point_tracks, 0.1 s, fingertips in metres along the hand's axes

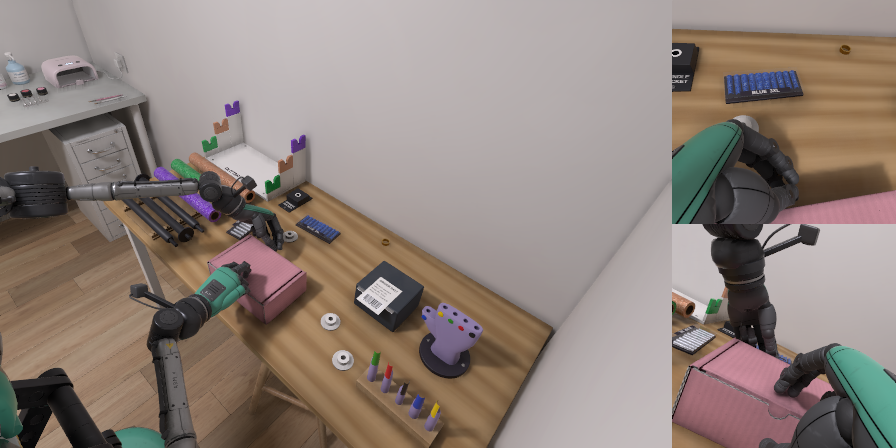R -236 141 874, 7 24 97, 56 -81 16, 46, tips 15 18 124, 24 76 125, 6 82 125, -9 40 63, -21 40 58. L -160 61 990, 35 93 12, -49 29 -82, 0, tips 16 -46 124, 23 -58 125, 6 -53 125, -10 -42 60, -21 -41 54. Base. Camera 761, 5 -75 -66
0: (211.1, 279.6, 0.758)
1: (222.5, 297.1, 0.868)
2: (240.2, 272.7, 0.879)
3 thumb: (0.015, 0.018, 0.124)
4 index: (0.024, 0.076, 0.125)
5 middle: (0.006, 0.082, 0.125)
6 ring: (-0.009, 0.040, 0.063)
7 little: (-0.021, 0.040, 0.058)
10: (255.6, 202.9, 0.976)
11: (270.4, 247.8, 0.982)
12: (275.2, 245.2, 0.998)
13 thumb: (0.016, -0.046, 0.124)
14 index: (0.023, -0.058, 0.125)
15 middle: (0.006, -0.053, 0.125)
16 ring: (-0.010, -0.042, 0.060)
17 little: (-0.021, -0.041, 0.054)
base: (0.000, 0.000, 0.000)

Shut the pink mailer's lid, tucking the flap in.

0: (211.6, 281.2, 0.762)
1: (223.0, 298.2, 0.872)
2: (240.1, 274.7, 0.883)
5 middle: (0.006, 0.077, 0.125)
6 ring: (-0.009, 0.040, 0.065)
7 little: (-0.021, 0.040, 0.059)
10: (255.6, 202.9, 0.976)
11: (270.4, 247.8, 0.982)
12: (275.3, 245.2, 0.998)
13 thumb: (0.016, -0.047, 0.123)
14 index: (0.023, -0.058, 0.124)
15 middle: (0.006, -0.051, 0.124)
